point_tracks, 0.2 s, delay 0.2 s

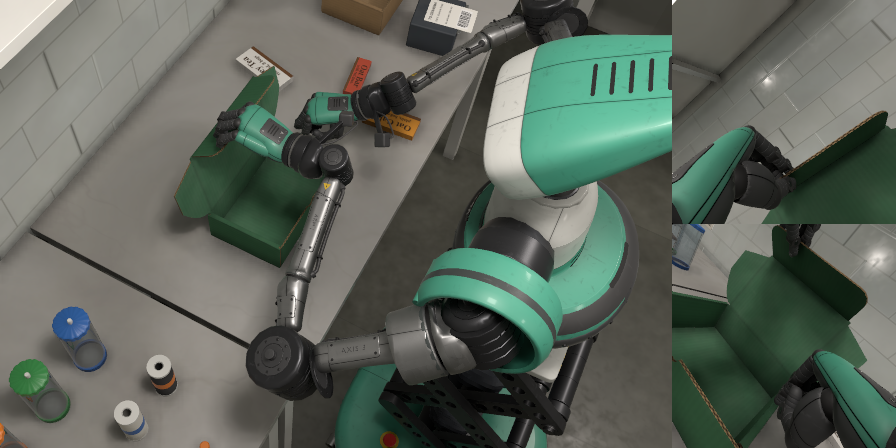R -57 -170 1539, -40 46 79, -91 -24 -33, 0, tips 21 44 81, 17 49 125, 6 44 75, -10 40 66, -22 39 60. L -185 -165 1327, -68 5 73, 56 67 49, 0, tips 16 -39 124, 21 -51 126, 3 -51 124, -12 -51 121, -27 -50 109. Base. Camera 1321, 6 -52 -85
0: (330.4, 105.2, 1.444)
1: (311.4, 141.0, 1.542)
2: (302.3, 138.3, 1.535)
3: (0.021, 0.044, 0.081)
4: (0.017, 0.049, 0.125)
5: (0.006, 0.044, 0.075)
6: (-0.010, 0.040, 0.066)
7: (-0.022, 0.039, 0.060)
10: (272.6, 118.7, 1.240)
11: (233.5, 133.0, 1.332)
12: (226.3, 124.7, 1.322)
13: (0.016, -0.039, 0.124)
14: (0.021, -0.051, 0.126)
15: (0.003, -0.051, 0.124)
16: (-0.012, -0.051, 0.121)
17: (-0.027, -0.050, 0.109)
base: (0.000, 0.000, 0.000)

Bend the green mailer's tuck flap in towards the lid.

0: (329.4, 107.1, 1.450)
1: (311.3, 142.8, 1.549)
2: (302.2, 140.1, 1.542)
4: (0.017, 0.048, 0.124)
5: (0.007, 0.044, 0.075)
6: (-0.010, 0.040, 0.067)
10: (284.7, 148.8, 1.290)
11: (234.6, 146.8, 1.363)
12: (229.7, 138.8, 1.349)
13: (0.019, -0.068, 0.110)
14: (0.020, -0.034, 0.118)
15: (0.004, -0.046, 0.121)
16: (-0.012, -0.048, 0.120)
17: (-0.026, -0.050, 0.108)
